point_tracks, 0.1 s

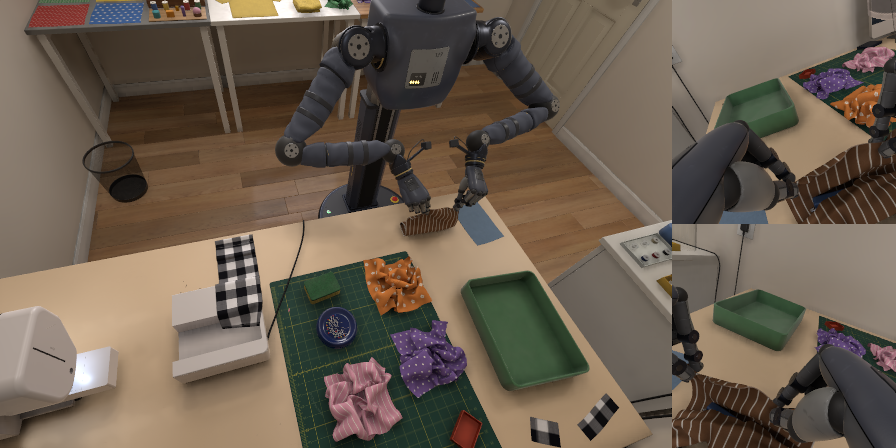R 289 -42 1075, 37 64 67, 28 61 -74, 0, tips 14 39 125, 18 51 126, 7 45 63, -10 43 56, -22 42 50. L 405 -59 1101, -38 77 51, -25 -62 74, 0, tips 15 -41 126, 17 -54 126, 7 -45 63, -10 -43 56, -22 -42 51. Base. Camera 1677, 8 -58 -81
0: (416.7, 183.3, 0.994)
1: (422.6, 208.2, 1.083)
2: (425.5, 211.8, 1.068)
3: (0.014, 0.039, 0.125)
4: (0.018, 0.051, 0.126)
5: (0.007, 0.045, 0.063)
6: (-0.010, 0.043, 0.056)
7: (-0.022, 0.042, 0.050)
10: (478.2, 174.9, 1.040)
11: (455.0, 203.7, 1.109)
12: (458.1, 207.2, 1.094)
13: (0.015, -0.041, 0.126)
14: (0.017, -0.054, 0.126)
15: (0.007, -0.045, 0.063)
16: (-0.010, -0.043, 0.056)
17: (-0.022, -0.042, 0.051)
base: (0.000, 0.000, 0.000)

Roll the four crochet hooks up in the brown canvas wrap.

0: (413.5, 180.8, 1.011)
1: (420.2, 206.3, 1.096)
2: (423.1, 209.6, 1.081)
3: (0.017, 0.060, 0.117)
4: (0.020, 0.032, 0.118)
6: (-0.010, 0.044, 0.055)
7: (-0.021, 0.041, 0.051)
10: (474.3, 172.6, 1.057)
11: (452.3, 201.9, 1.122)
12: (455.4, 205.1, 1.107)
13: (0.017, -0.064, 0.117)
14: (0.020, -0.031, 0.117)
17: (-0.021, -0.042, 0.051)
